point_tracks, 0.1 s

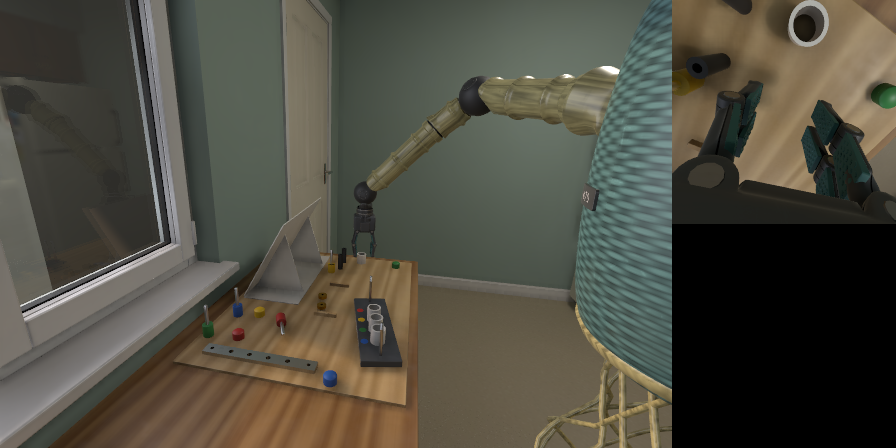R 108 106 1299, -1 96 27, 100 1 -1, 53. Base. Camera 563, 1 -96 -28
0: (363.4, 220.6, 1.267)
1: (353.1, 250.0, 1.300)
2: (371.9, 250.2, 1.299)
base: (0.000, 0.000, 0.000)

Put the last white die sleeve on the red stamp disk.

0: (362.4, 218.4, 1.316)
1: (352.4, 246.7, 1.350)
2: (370.5, 247.0, 1.350)
